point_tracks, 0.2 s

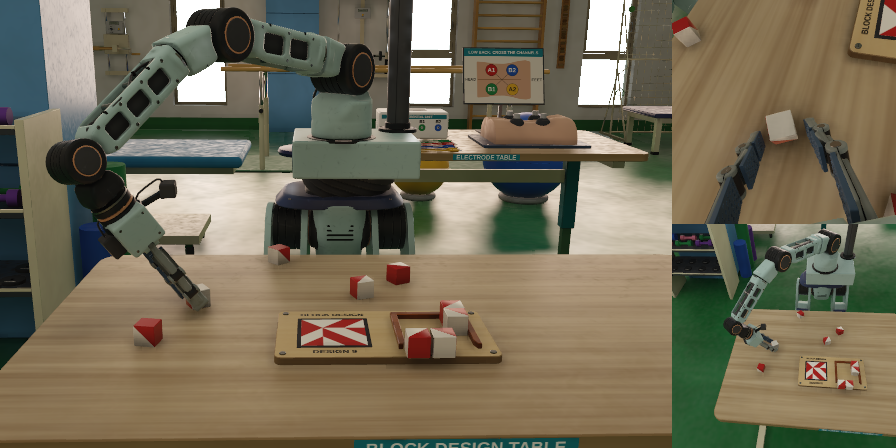R -246 111 1196, 47 72 51, 54 22 -81, 56. Base. Camera 446, 1 -97 -26
0: (142.1, 238.7, 1.135)
1: (177.9, 283.5, 1.227)
2: (195.0, 297.1, 1.165)
base: (0.000, 0.000, 0.000)

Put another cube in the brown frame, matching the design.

0: (142.2, 238.2, 1.135)
1: (181.7, 286.2, 1.212)
2: (190.9, 293.5, 1.179)
